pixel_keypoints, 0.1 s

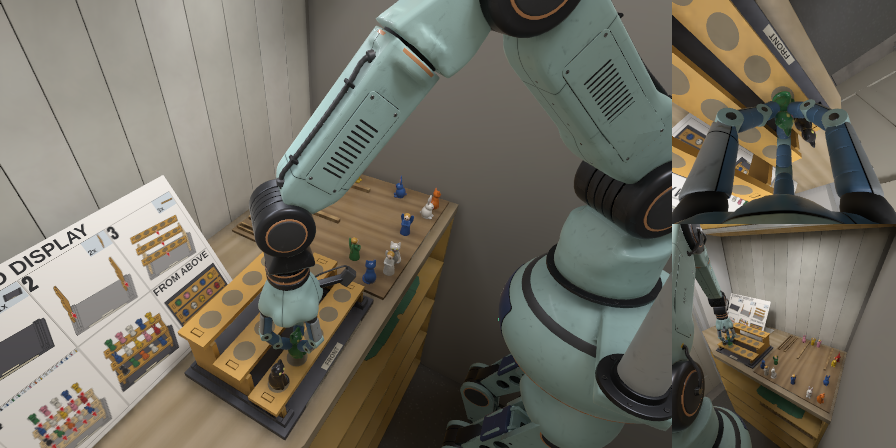R -65 188 629, 1 78 63, -17 62 -77, 12, tips 0 -14 146, 11 6 145, -12 7 146. Base. Camera 643, 0 -78 -62

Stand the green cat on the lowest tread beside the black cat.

R454596504461663495458678509t500509496i490494494m512492493 B500500500
